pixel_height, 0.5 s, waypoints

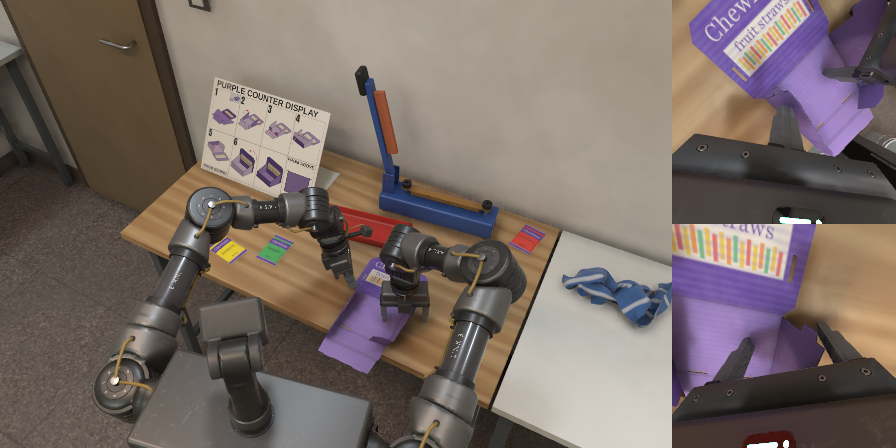R 139 1228 848, 5 100 0, 100 -5 -8, 89. L 8 1187 926, 30 94 -17, 7 -19 -98, 0. Base. Camera 1244, -2 72 69, 100 3 0

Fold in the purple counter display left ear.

R403317010499500498501 L319316023499500500501 B500500500
